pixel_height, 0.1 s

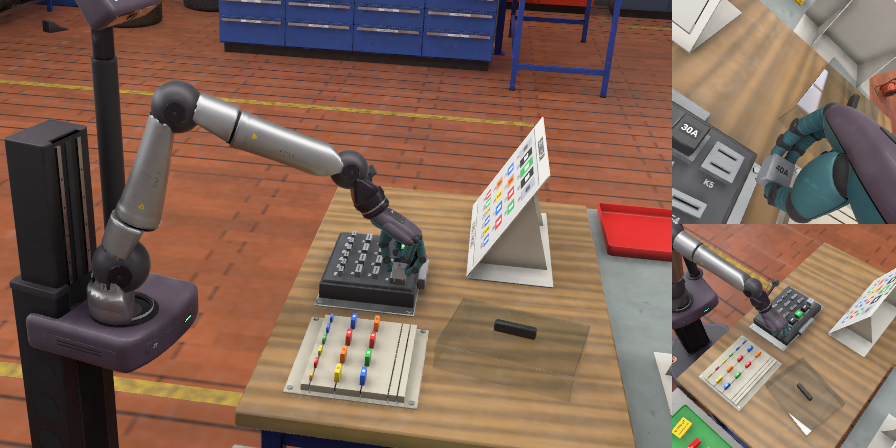R 159 836 1647, -1 100 0, 98 1 -17, 22, tips 15 27 124, 24 64 125, 6 64 125, -10 42 56, -22 42 51. Base. Camera 935, 1 41 91, 100 -3 0

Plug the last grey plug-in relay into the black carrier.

R399258096500500500485t503529489i498483494m499485494r500500500l501499500
